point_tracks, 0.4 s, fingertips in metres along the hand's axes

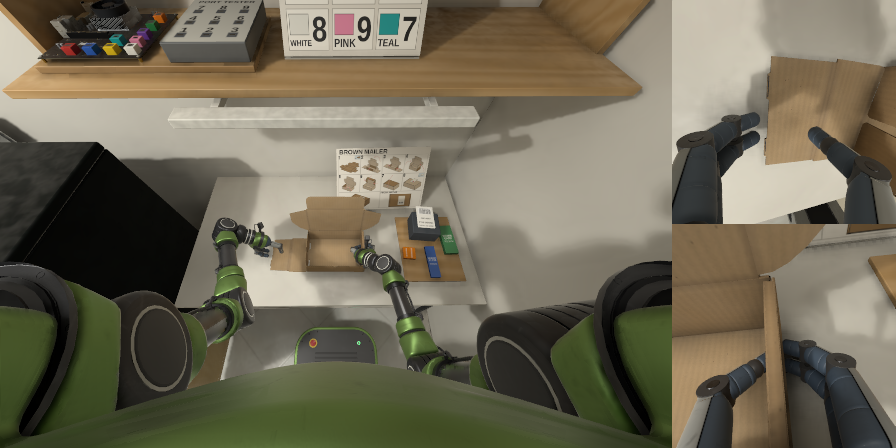R 122 102 1007, 5 -22 98, 100 1 -5, 3, tips 0 -15 143, 12 5 144, -12 5 144. L -275 123 985, 28 48 83, 96 -14 -24, 52, tips 0 35 145, 12 -34 146, -12 -34 147. Base. Head 0 60. Camera 950, 0 -50 -87
0: (364.3, 255.3, 0.890)
1: (359.6, 245.8, 1.008)
2: (364.7, 245.8, 1.007)
3 thumb: (0.000, -0.015, 0.143)
4 index: (0.012, 0.005, 0.144)
5 middle: (-0.012, 0.005, 0.144)
10: (257.0, 239.4, 0.885)
11: (279.9, 250.0, 0.976)
12: (265.1, 251.8, 0.993)
13 thumb: (0.000, 0.035, 0.145)
14 index: (0.012, -0.034, 0.146)
15 middle: (-0.012, -0.034, 0.147)
base: (0.000, 0.000, 0.000)
head: (-0.002, 1.046)

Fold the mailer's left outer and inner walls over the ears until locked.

0: (363.9, 256.0, 0.892)
1: (359.8, 245.9, 1.009)
2: (364.2, 246.0, 1.008)
3 thumb: (0.000, 0.010, 0.130)
4 index: (0.012, -0.014, 0.134)
5 middle: (-0.012, -0.016, 0.133)
10: (261.2, 240.8, 0.896)
11: (283.4, 251.1, 0.987)
12: (268.8, 252.9, 1.004)
13 thumb: (0.000, 0.036, 0.145)
15 middle: (-0.012, -0.034, 0.146)
